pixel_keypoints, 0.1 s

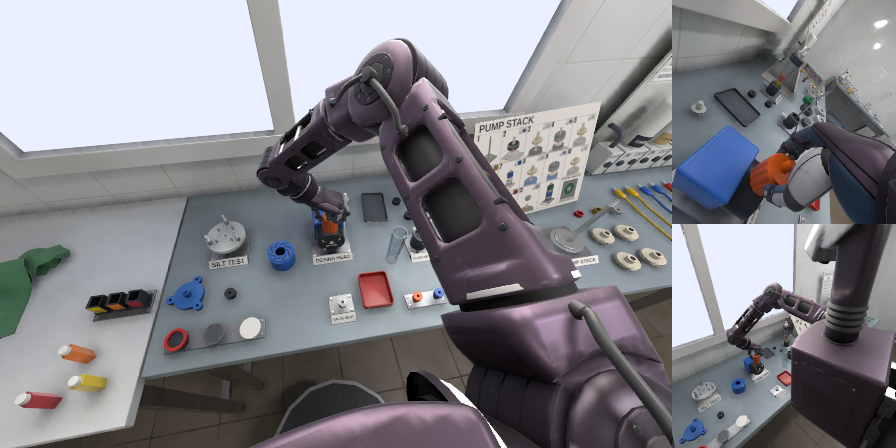R -15 -15 624, 0 61 79, 99 -9 7, 32, tips 14 17 104, 20 62 105, 4 61 105, -8 34 53, -18 33 48. Base. Head -18 52. Camera 616, 0 -61 -79

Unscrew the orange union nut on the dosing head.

R492436499486491499500487500t503538484i497478493m501481493r500500498l500500499 B500500500 E500500
